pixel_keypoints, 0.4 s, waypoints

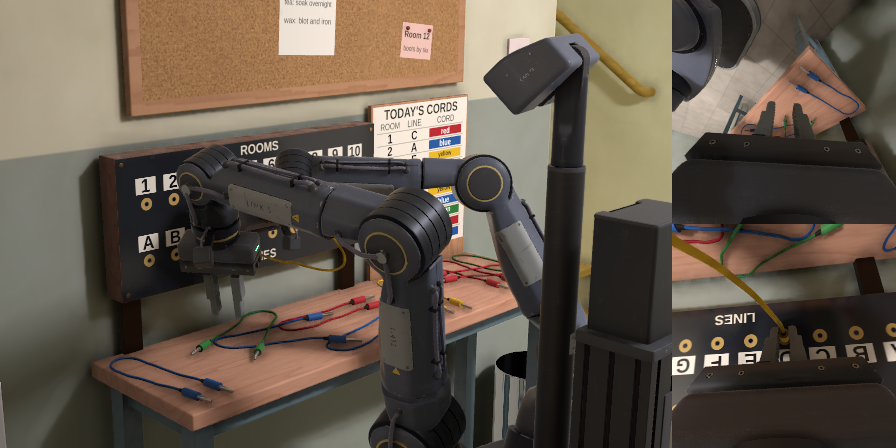R -184 37 1746, -51 53 68, -72 17 -67, 13. L -162 123 1431, 6 85 52, -98 -4 18, 25. Base. Camera 630, 0 -97 -24

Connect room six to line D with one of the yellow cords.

R425474506400524503391527508 L382520500377619500406622500 B500500500
